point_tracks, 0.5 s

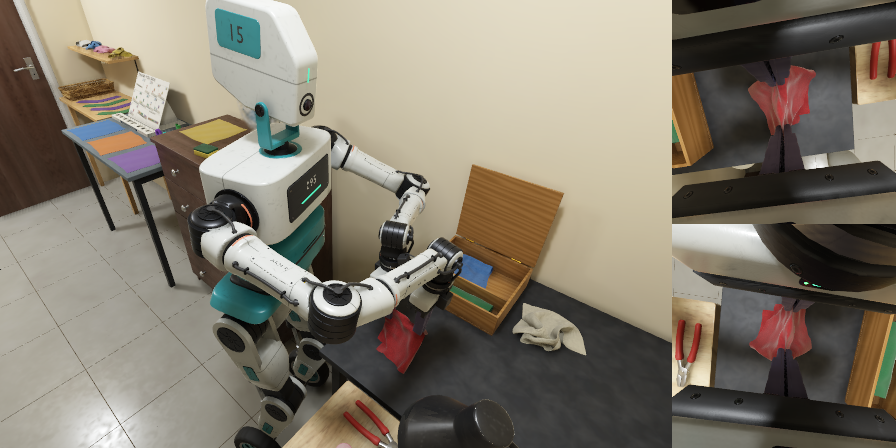R 215 267 976, -7 78 63, 67 -43 60, 2. L 146 241 1037, 3 84 55, -68 42 -60, 3. Base. Camera 883, 0 -82 -58
0: (428.9, 296.3, 0.901)
1: (416.1, 329.3, 0.970)
2: (420.7, 324.2, 0.983)
10: (390.8, 278.0, 0.971)
11: (386.1, 313.6, 1.030)
12: (391.1, 308.9, 1.044)
base: (0.000, 0.000, 0.000)

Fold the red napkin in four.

0: (433.8, 273.7, 0.860)
1: (420.5, 309.9, 0.929)
2: (424.9, 305.4, 0.941)
10: (393.4, 256.0, 0.930)
11: (389.1, 294.4, 0.989)
12: (393.8, 290.2, 1.001)
